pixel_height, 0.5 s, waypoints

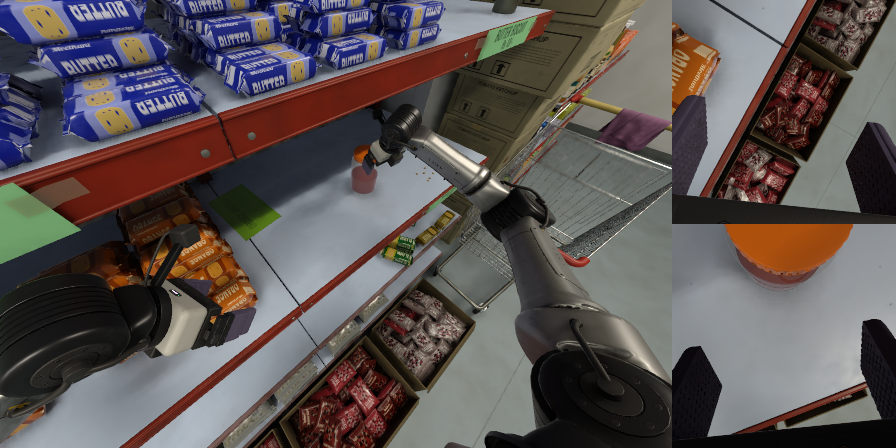R 140 422 598, -9 89 45, 86 -15 48, 94. L -183 359 125, 33 85 41, 87 -10 -49, 94. Camera 614, 0 78 63, 100 0 0

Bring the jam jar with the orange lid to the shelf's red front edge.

R367143191497536518500 L220304255
